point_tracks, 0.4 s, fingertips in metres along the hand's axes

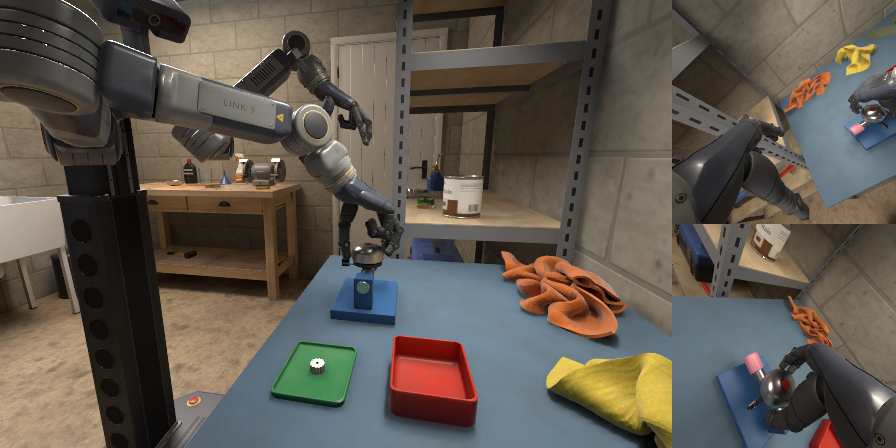R 57 47 588, 1 98 20, 95 -8 32, 63, tips 15 8 124, 24 86 125, 6 86 125, -10 40 66, -21 39 59. L 14 -202 773, 1 98 21, -98 -3 19, 96, tips 15 12 123, 23 -106 124, 6 -106 125, -10 -40 66, -21 -39 60. Base. Camera 279, -1 -98 -21
0: (366.8, 183.1, 0.564)
1: (345.2, 251.1, 0.575)
2: (386.4, 246.4, 0.601)
3 thumb: (0.015, 0.008, 0.124)
4 index: (0.024, 0.086, 0.125)
5 middle: (0.006, 0.086, 0.125)
6 ring: (-0.010, 0.040, 0.066)
7 little: (-0.021, 0.039, 0.059)
10: (340.5, 86.1, 0.747)
11: (317.4, 139.6, 0.784)
12: (364.7, 138.8, 0.762)
13 thumb: (0.015, 0.012, 0.123)
14 index: (0.023, -0.106, 0.124)
15 middle: (0.006, -0.106, 0.125)
16 ring: (-0.010, -0.040, 0.066)
17 little: (-0.021, -0.039, 0.060)
base: (0.000, 0.000, 0.000)

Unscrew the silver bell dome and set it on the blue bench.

0: (367.7, 183.1, 0.564)
1: (345.0, 246.5, 0.603)
2: (388.9, 250.7, 0.576)
4 index: (0.024, 0.086, 0.126)
5 middle: (0.006, 0.087, 0.125)
10: (340.5, 85.9, 0.747)
11: (317.3, 139.4, 0.784)
12: (364.7, 138.6, 0.762)
16 ring: (-0.009, -0.040, 0.067)
